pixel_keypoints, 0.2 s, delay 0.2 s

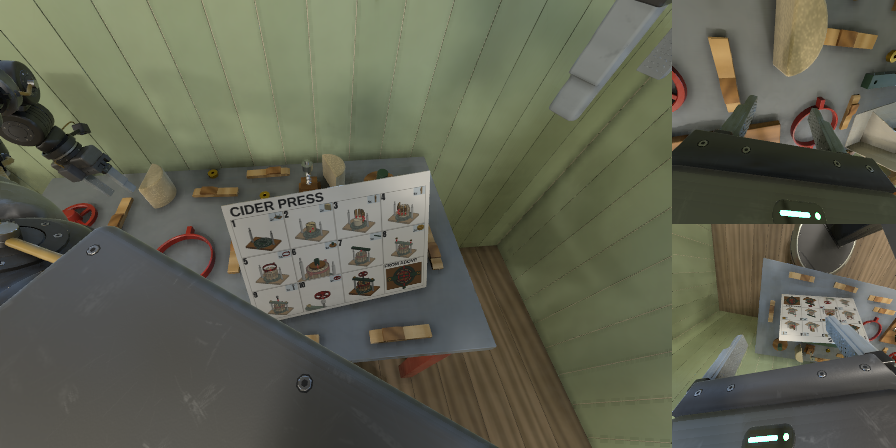R 228 -116 227, 0 57 82, -87 40 -28, 110. L -564 -90 736, 31 55 77, 94 -8 -32, 72. Base. Camera 683, 0 -57 -82

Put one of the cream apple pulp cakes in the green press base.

R917063496827253498731316497 L276344531322401554288402516 B500500500
